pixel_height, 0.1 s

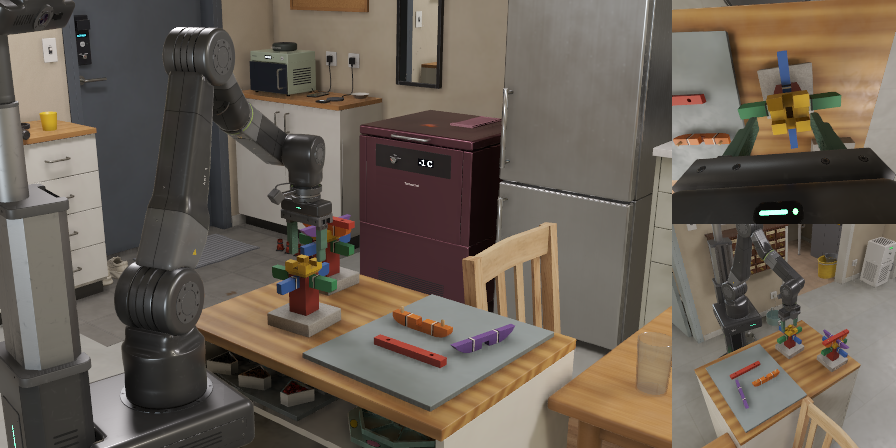R -69 599 1762, 0 100 0, -77 0 64, 70. Base. Camera 770, 0 29 96, 100 1 0

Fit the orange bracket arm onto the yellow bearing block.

R316247182500515500500 B500500500
